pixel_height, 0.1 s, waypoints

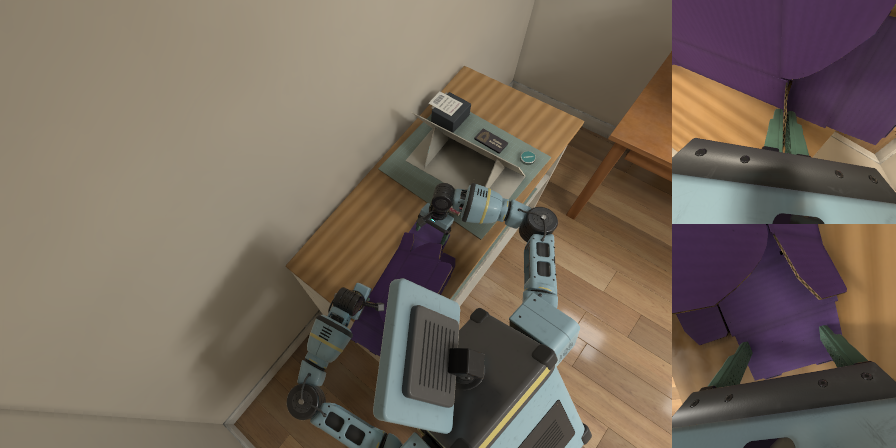R 111 1545 679, -20 95 -24, -78 0 63, 95. L -136 1512 429, 17 95 27, -46 32 -83, 5. Base. Camera 1562, -14 89 43, 99 16 0

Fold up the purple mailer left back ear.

R429235001500503500501 L366300044500501497495 B500500500
